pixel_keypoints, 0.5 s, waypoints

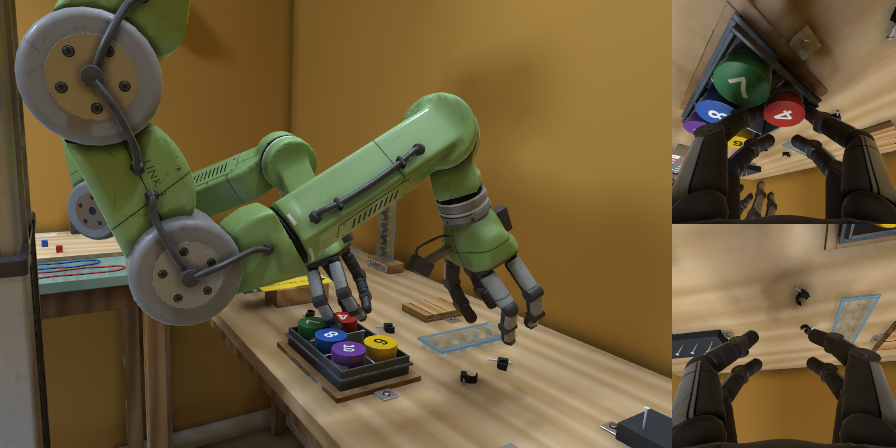R 208 118 654, 36 86 35, -40 -19 89, 55, tips 19 -36 147, 18 35 147, -18 35 146, -18 -35 146. L 25 135 778, 40 91 5, 27 -17 95, 41, tips 18 28 147, 18 -29 147, -18 -18 145, -18 17 145. Base. Camera 333, 4 -98 -19

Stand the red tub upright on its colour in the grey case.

R635516500682652497640620503t500500500i500500500m500500500r500501500 L484519499521614508509638490t500508500i500492500m500489501r500512501 B500500500
